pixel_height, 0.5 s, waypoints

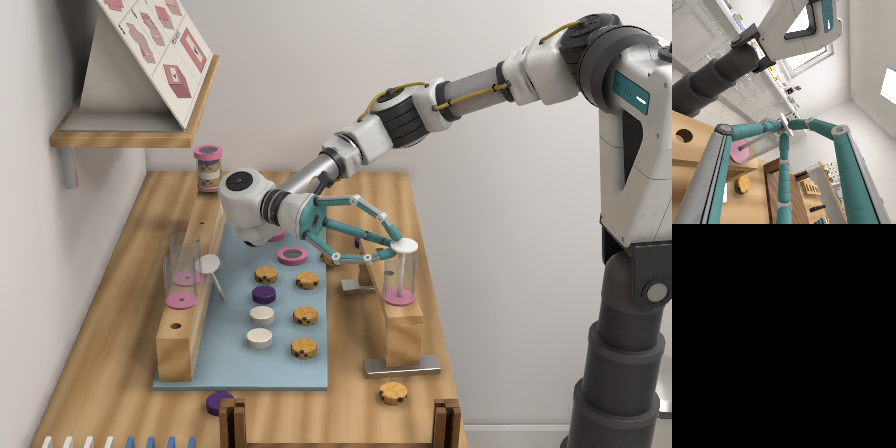R 98 670 1318, 85 4 -53, -44 -50 -75, 13, tips 0 -13 199, 12 7 199, -11 7 199. Base. Camera 868, 1 43 90, 100 -1 0

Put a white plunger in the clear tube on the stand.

R381239200500500500511t500495500i504502500m493503500 B500500500
